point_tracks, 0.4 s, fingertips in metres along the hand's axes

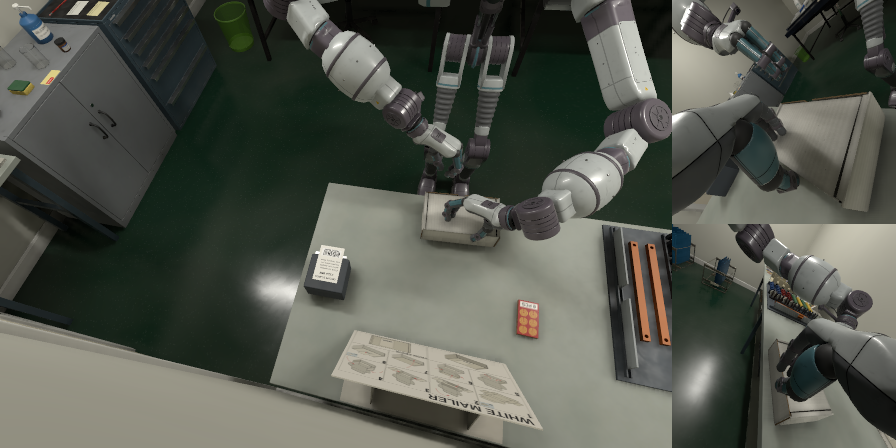R 344 -178 1128, 26 53 81, 79 36 -49, 10, tips 21 43 153, 30 73 154, 6 73 154. L 388 5 1095, -18 50 84, 63 72 -29, 72, tips 21 -12 153, 29 -105 155, 6 -104 154. Base. Camera 1094, -12 -46 -88
0: (443.9, 139.0, 1.031)
1: (440.0, 165.0, 1.136)
2: (449.0, 167.7, 1.121)
3 thumb: (0.021, 0.043, 0.153)
4 index: (0.030, 0.073, 0.154)
5 middle: (0.006, 0.073, 0.154)
10: (483.3, 202.9, 0.993)
11: (473.6, 235.6, 1.081)
12: (451.3, 213.8, 1.108)
13 thumb: (0.021, -0.012, 0.153)
14 index: (0.029, -0.105, 0.155)
15 middle: (0.006, -0.104, 0.154)
base: (0.000, 0.000, 0.000)

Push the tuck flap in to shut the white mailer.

0: (420.3, 144.9, 1.029)
1: (416.4, 170.7, 1.136)
2: (431.1, 176.4, 1.107)
3 thumb: (0.021, 0.030, 0.153)
4 index: (0.030, 0.086, 0.154)
5 middle: (0.006, 0.086, 0.154)
10: (484.7, 199.2, 0.968)
11: (478.6, 232.4, 1.058)
12: (451.2, 211.9, 1.082)
13 thumb: (0.021, -0.009, 0.153)
14 index: (0.032, -0.107, 0.155)
15 middle: (0.006, -0.107, 0.154)
